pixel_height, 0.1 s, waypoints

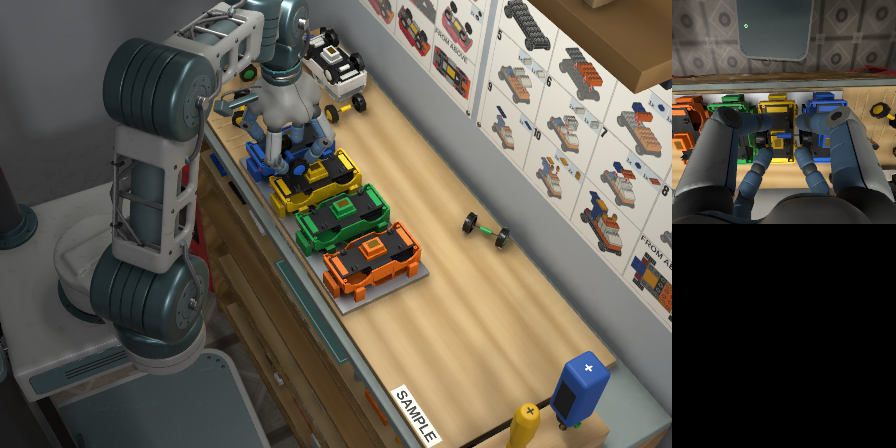R -72 988 954, 3 100 0, 30 -1 95, 49, tips 0 -33 157, 34 0 157, 0 34 157, -35 0 157. Base. Camera 1135, 0 78 63, 100 0 0

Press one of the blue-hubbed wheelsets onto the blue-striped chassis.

R273129147500499500486t500502500i496500499m500495499r506500498 B500500500
